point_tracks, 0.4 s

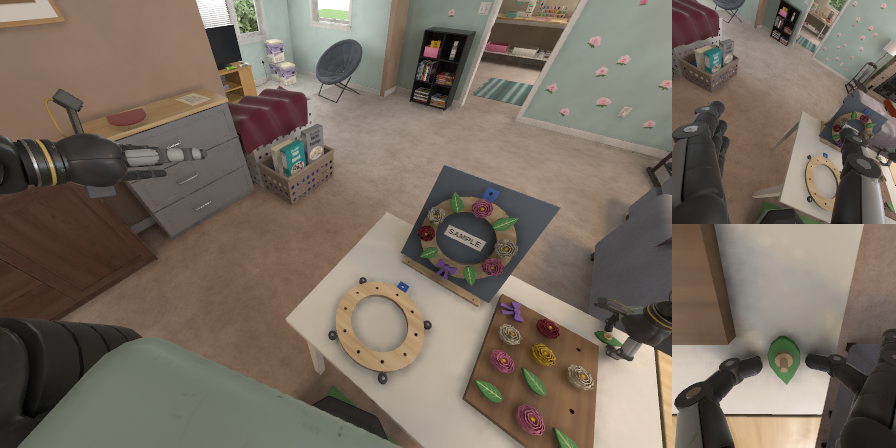R 756 322 664, 0 69 73, 57 -60 56, 44, tips 0 -32 129, 23 102 129, 0 30 131, -23 103 129. L -305 -123 446, 50 -27 83, 86 4 -50, 126, tips 0 76 145, 23 -74 147, 0 -74 147, -23 -74 147. Base. Camera 709, 0 -68 -73
0: (647.0, 322.0, 0.576)
1: (606.8, 348.8, 0.646)
2: (605.2, 328.7, 0.682)
3: (0.000, -0.032, 0.129)
4: (0.023, 0.102, 0.129)
5: (0.000, 0.030, 0.131)
6: (-0.023, 0.103, 0.129)
10: (85.3, 160.7, 0.347)
11: (194.5, 153.3, 0.409)
12: (153.8, 160.9, 0.483)
13: (0.000, 0.076, 0.145)
14: (0.023, -0.074, 0.147)
15: (0.000, -0.074, 0.147)
16: (-0.023, -0.074, 0.147)
base: (0.000, 0.000, 0.000)

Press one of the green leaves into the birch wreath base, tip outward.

0: (645.0, 322.4, 0.580)
1: (605.4, 349.0, 0.649)
2: (603.8, 329.0, 0.685)
3: (0.000, -0.032, 0.130)
6: (-0.023, 0.102, 0.129)
10: (85.1, 160.8, 0.347)
11: (194.4, 153.3, 0.409)
12: (153.7, 160.9, 0.483)
